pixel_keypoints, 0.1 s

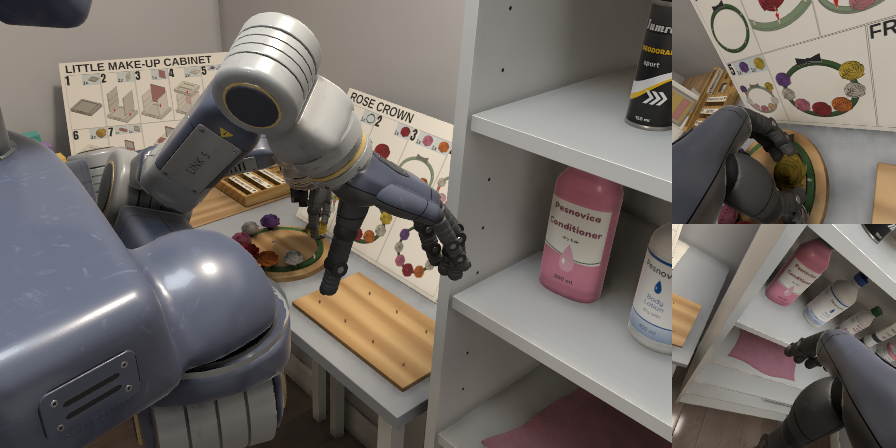R 49 44 633, 0 88 47, 92 -19 35, 96, tips 15 -12 123, 21 106 124, 4 106 125, -13 107 122, -28 104 102. L -34 0 1222, 0 88 48, -18 47 -87, 34, tips 15 -20 124, 24 -68 125, 7 -70 125, -10 -41 57, -22 -41 52. Base. Camera 678, 0 -88 -48

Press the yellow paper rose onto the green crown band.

R554394500t500500500 L477413508476508513479494503t501488498i499505499m500507498r499499499l501501500 B500500500
